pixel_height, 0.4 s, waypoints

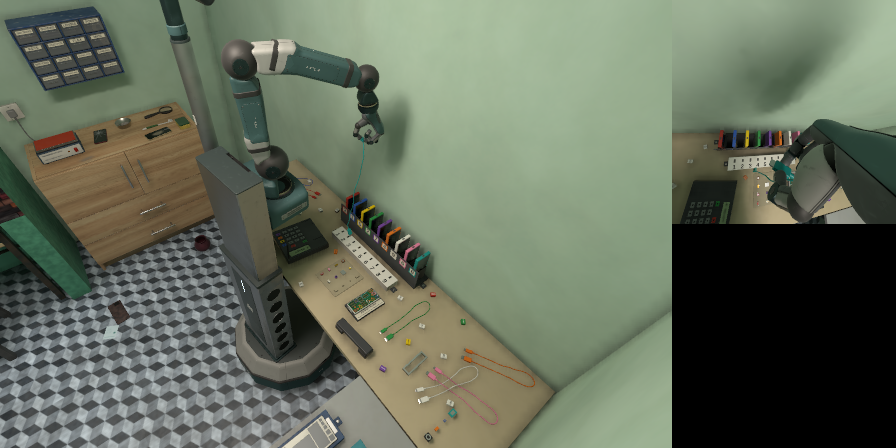R 98 692 1045, -48 88 8, 87 48 -5, 1, tips 18 33 107, 19 53 107, 7 45 63. Base. Camera 1249, 1 73 69, 100 -1 0

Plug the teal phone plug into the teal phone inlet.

R360141557500500500499t502516490i504484490m500500500 B500500500
